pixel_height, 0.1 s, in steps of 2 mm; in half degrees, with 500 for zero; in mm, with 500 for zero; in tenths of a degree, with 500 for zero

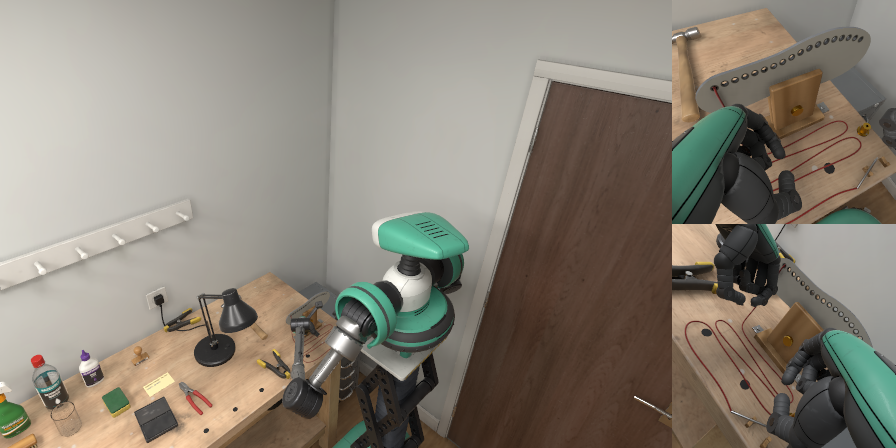R 73 1292 1305, -19 98 -3, -94 -17 30, 4, tips 18 32 106, 19 58 107, 6 44 74, -10 40 66, -22 39 59. L -46 1298 1253, 51 84 21, 60 -16 -79, 6, tips 17 -31 106, 18 -61 107, 6 -43 74, -10 -40 66, -22 -39 59. Base. Camera 1406, 2 52 85, 100 -3 0

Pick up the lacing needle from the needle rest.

R342322055500500499501t500501500i499502500m500500501r500500500l501500501 L313331054500500500501t500500500i499498501m500499500r500500501l501500501 B500500500
